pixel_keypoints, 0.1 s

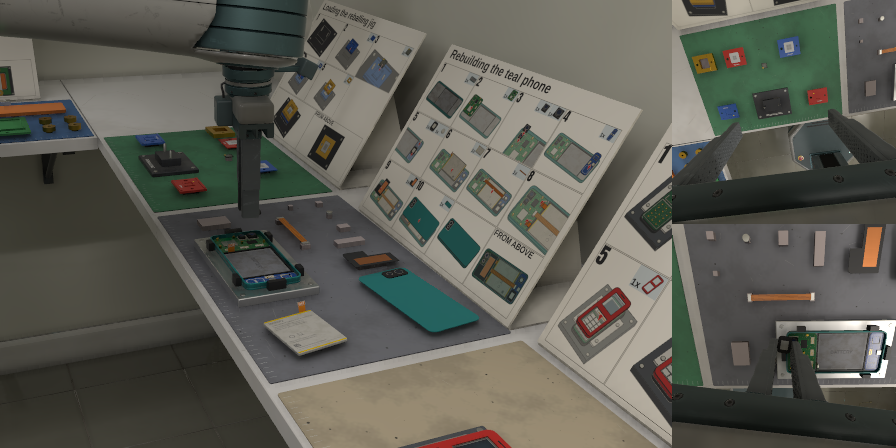R -125 -27 1200, -4 92 39, 26 38 -89, 19. L -260 -326 1410, -4 93 38, 39 36 -85, 128. Base. Camera 1314, 4 -93 -38

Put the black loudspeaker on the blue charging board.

R415372440412492441418507443 L344119500357222500336200500 B500500500
